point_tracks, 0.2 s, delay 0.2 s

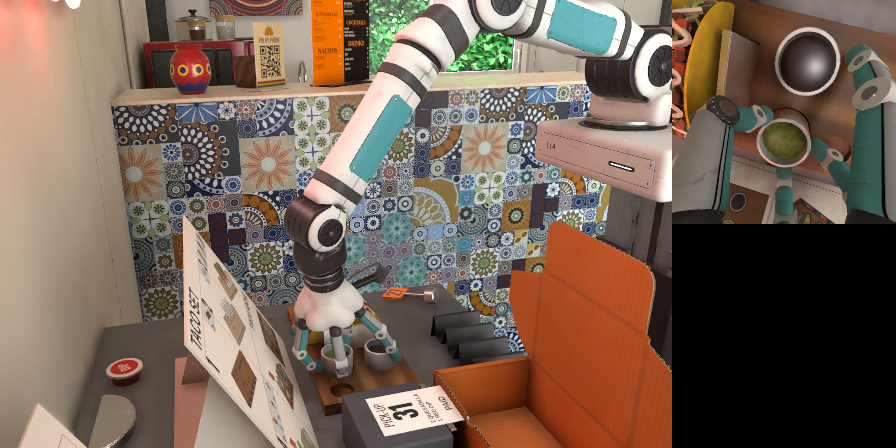R 1 213 915, 12 85 51, -42 51 -75, 48, tips 0 -31 146, 89 -29 145, 19 27 146, -19 27 146, -95 -31 143. Base. Camera 1360, -2 -95 -32
0: (326.3, 295.7, 0.854)
1: (344.3, 339.7, 0.941)
2: (326.8, 368.4, 0.889)
3: (0.000, -0.031, 0.146)
4: (0.089, -0.029, 0.145)
5: (0.019, 0.027, 0.146)
6: (-0.019, 0.027, 0.146)
7: (-0.095, -0.031, 0.143)
base: (0.000, 0.000, 0.000)

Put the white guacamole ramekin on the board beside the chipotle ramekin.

0: (326.6, 297.6, 0.855)
1: (342.6, 344.5, 0.936)
2: (329.0, 366.9, 0.895)
3: (0.000, -0.027, 0.144)
4: (0.090, -0.029, 0.145)
5: (0.016, 0.023, 0.144)
6: (-0.016, 0.022, 0.144)
7: (-0.097, -0.032, 0.142)
